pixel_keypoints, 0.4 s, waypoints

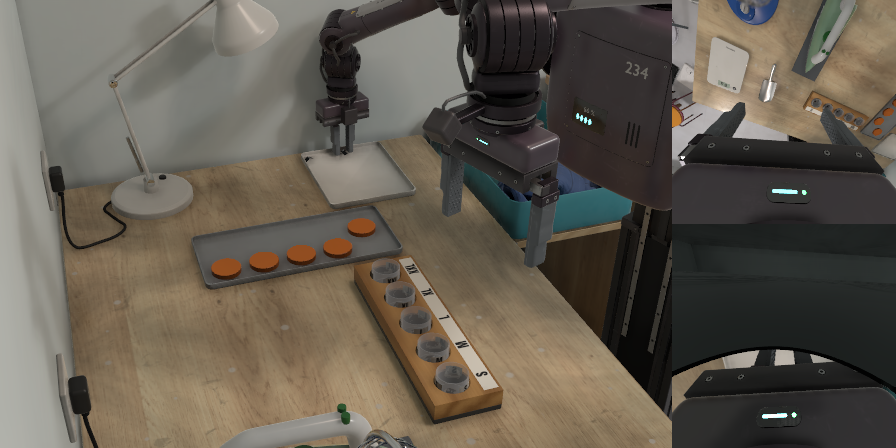R 15 -173 2055, 2 85 53, 90 -24 36, 22. L 161 3 935, 1 85 53, -59 -42 69, 110. Base. Camera 1774, -1 -84 -53

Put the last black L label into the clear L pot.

R505315501501388503510385499 L664346500
